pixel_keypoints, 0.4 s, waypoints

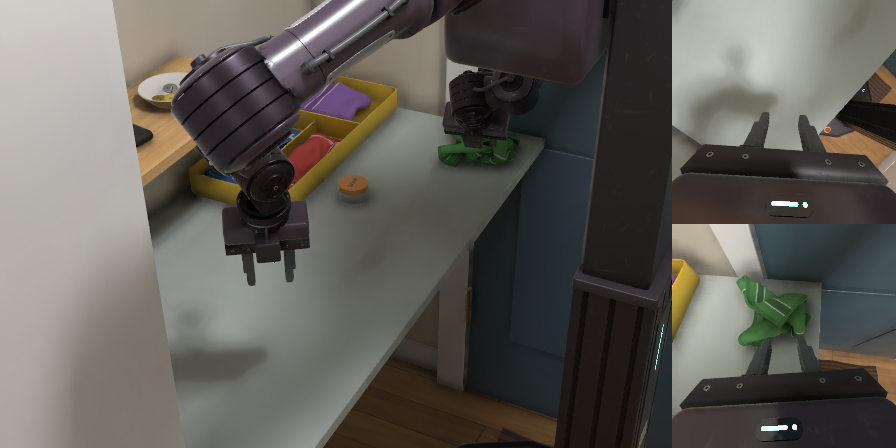R 269 -157 1873, 22 25 94, 96 13 -26, 36. L -91 69 1405, 1 66 75, 99 -9 7, 42. Base. Camera 995, -3 -83 -55

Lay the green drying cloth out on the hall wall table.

R640316516619356516667363513 L428486500456569500412575500 B500500500
